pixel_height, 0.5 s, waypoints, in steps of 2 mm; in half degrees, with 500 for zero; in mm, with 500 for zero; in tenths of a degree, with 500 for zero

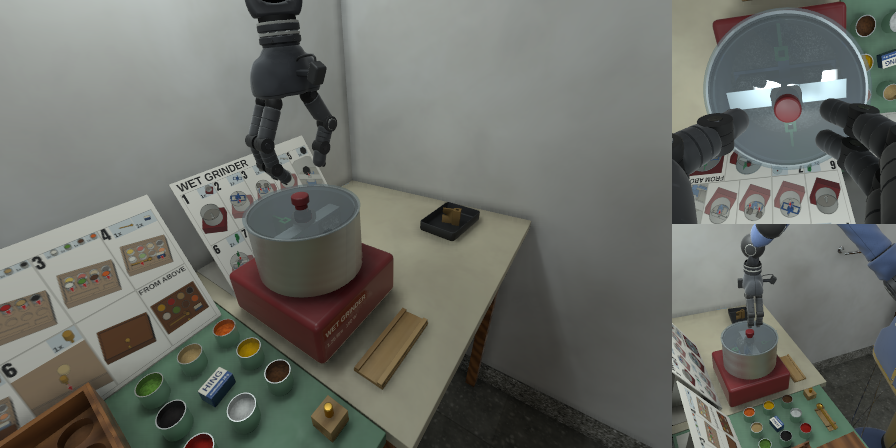R -79 174 515, 0 100 1, -77 0 -64, 60, tips 0 -42 177, 15 40 178, -15 41 178. Base. Camera 1303, -5 51 86, 100 9 0

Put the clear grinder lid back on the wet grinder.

R299141583500500499510t500495500i500505500m500505500 B500500500
